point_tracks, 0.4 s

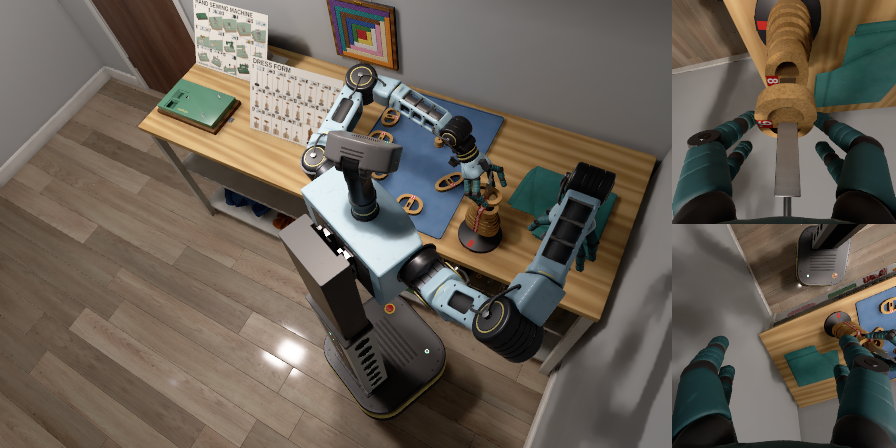R 496 38 1075, 16 50 85, -59 -65 49, 112, tips 19 -66 131, 19 66 131, -19 66 131, -19 -66 131. L 447 -91 1424, 54 72 42, 68 -68 28, 54, tips 18 37 131, 19 -34 132, -19 -44 131, -19 45 131. Base. Camera 1504, -16 -50 -85
0: (574.4, 211.9, 0.973)
1: (585.3, 260.6, 1.043)
2: (536.7, 221.0, 1.107)
3: (0.019, -0.066, 0.131)
4: (0.019, 0.066, 0.131)
5: (-0.019, 0.066, 0.131)
6: (-0.019, -0.066, 0.131)
10: (470.8, 159.7, 1.373)
11: (495.7, 183.4, 1.435)
12: (480.6, 200.2, 1.414)
13: (0.018, 0.037, 0.131)
14: (0.019, -0.034, 0.132)
15: (-0.019, -0.044, 0.131)
16: (-0.019, 0.045, 0.131)
base: (0.000, 0.000, 0.000)

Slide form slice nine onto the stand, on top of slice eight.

0: (574.4, 211.8, 0.973)
1: (585.2, 260.6, 1.043)
2: (536.6, 220.9, 1.107)
10: (469.0, 169.9, 1.414)
11: (491.9, 194.1, 1.474)
12: (480.1, 207.3, 1.457)
13: (0.018, 0.024, 0.129)
14: (0.019, -0.015, 0.129)
16: (-0.019, 0.044, 0.131)
